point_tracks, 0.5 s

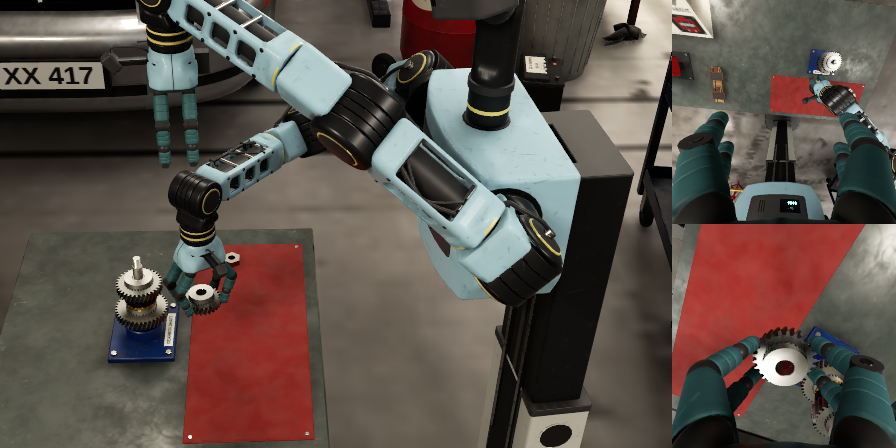R -238 129 1766, -3 81 59, -83 31 -46, 50, tips 19 -32 130, 19 34 131, -19 34 131, -19 -32 131. L -220 -128 1383, -3 81 59, -16 -59 79, 112, tips 19 66 131, 19 -66 131, -19 -66 131, -19 66 131. Base. Camera 1278, 3 -81 -59
0: (197.5, 242.2, 1.695)
1: (218.4, 289.3, 1.782)
2: (183.2, 302.7, 1.750)
3: (0.019, -0.032, 0.130)
4: (0.019, 0.034, 0.131)
5: (-0.019, 0.034, 0.131)
6: (-0.019, -0.032, 0.131)
10: (170.4, 52.6, 1.312)
11: (175.1, 107.6, 1.435)
12: (178.0, 156.3, 1.331)
13: (0.019, 0.066, 0.131)
14: (0.019, -0.066, 0.131)
15: (-0.019, -0.066, 0.131)
16: (-0.019, 0.066, 0.131)
base: (0.000, 0.000, 0.000)

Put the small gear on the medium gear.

0: (148.5, 186.7, 1.656)
1: (168.6, 238.9, 1.739)
2: (139.6, 249.0, 1.714)
3: (0.019, -0.010, 0.124)
4: (0.019, -0.001, 0.118)
5: (-0.019, -0.001, 0.119)
6: (-0.019, 0.001, 0.119)
10: (170.7, 52.7, 1.312)
11: (175.3, 107.6, 1.435)
12: (178.2, 156.3, 1.330)
